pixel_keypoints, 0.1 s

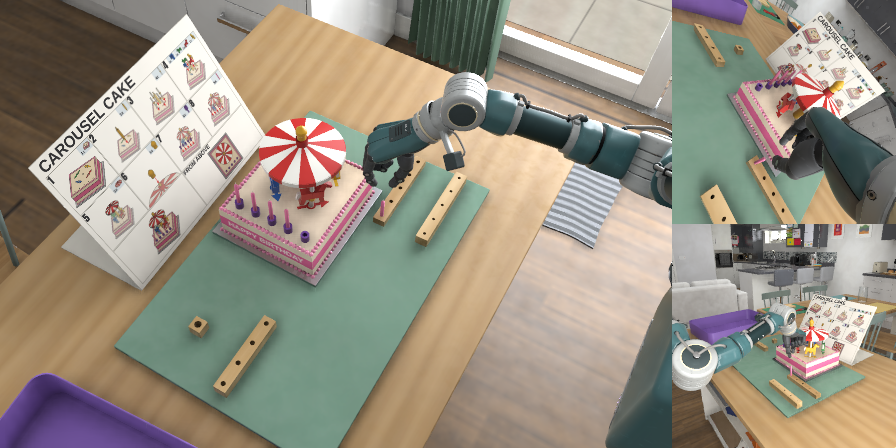R 85 -76 1277, -7 56 83, -100 -5 -5, 9, tips 15 30 125, 15 64 126, 7 43 74, -10 40 66, -21 39 59. Base. Camera 1143, 0 -57 -82

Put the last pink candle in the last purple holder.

R555386521553450519540449519t500499500i500500500m500500500r500500500l500500500 B500500500
